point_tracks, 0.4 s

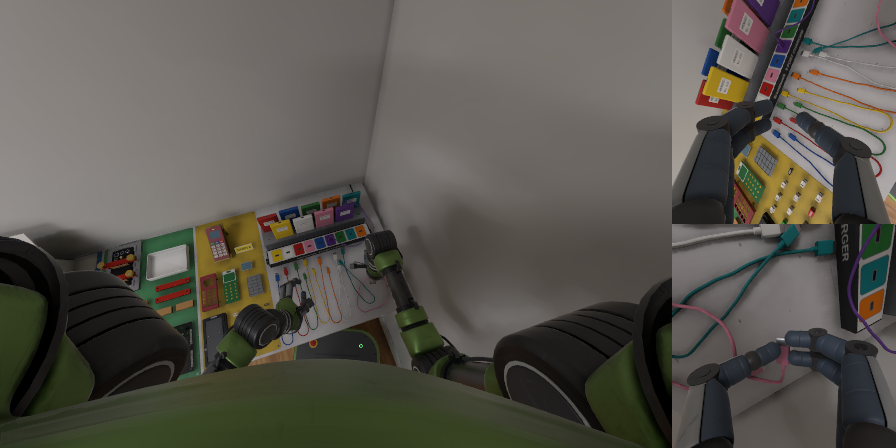R 126 156 933, -4 13 99, -7 -99 12, 5, tips 0 -12 130, 12 9 131, -12 11 131. L -115 206 774, 10 -35 93, 52 82 25, 26, tips 0 22 145, 12 -21 147, -12 -21 146. Base. Head 3 62. Camera 953, 0 -47 -88
0: (374.7, 265.8, 0.815)
1: (368.6, 267.6, 0.932)
2: (368.1, 261.0, 0.935)
3: (0.000, -0.012, 0.130)
4: (0.012, 0.009, 0.131)
5: (-0.012, 0.011, 0.131)
10: (287.3, 315.4, 0.662)
11: (302.2, 294.2, 0.779)
12: (294.1, 283.2, 0.768)
13: (0.000, 0.022, 0.145)
14: (0.012, -0.021, 0.147)
15: (-0.012, -0.021, 0.146)
base: (0.000, 0.000, 0.000)
head: (0.049, 1.080)

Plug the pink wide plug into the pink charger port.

0: (367.8, 265.5, 0.800)
1: (363.9, 267.5, 0.917)
2: (365.3, 262.2, 0.920)
3: (0.000, -0.007, 0.128)
4: (0.012, 0.006, 0.130)
5: (-0.012, 0.007, 0.130)
10: (287.3, 315.3, 0.662)
11: (302.2, 294.2, 0.779)
12: (294.1, 283.2, 0.768)
14: (0.012, -0.021, 0.146)
15: (-0.012, -0.020, 0.146)
head: (0.048, 1.079)
